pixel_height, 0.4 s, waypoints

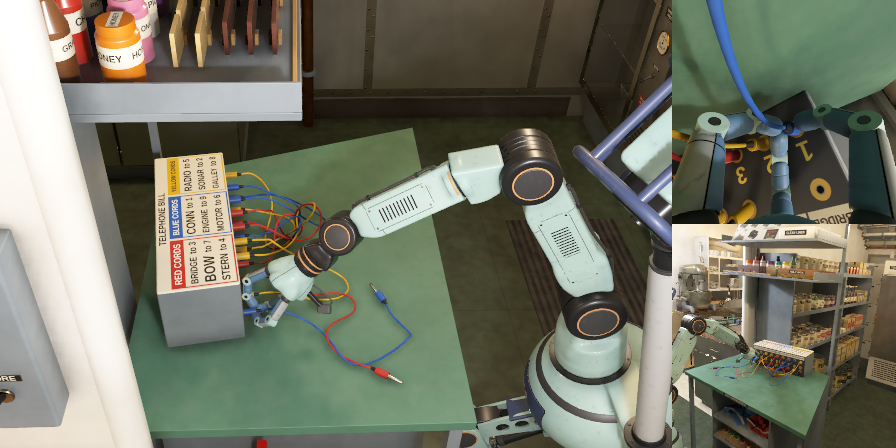R -145 1078 989, -69 72 -13, -52 -61 -61, 11, tips 0 -11 131, 17 10 133, -10 0 130. Base. Camera 1112, 1 65 76, 100 -2 0

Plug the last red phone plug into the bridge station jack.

R261305046501500495505t500495501i498499500m496506501 B500500500
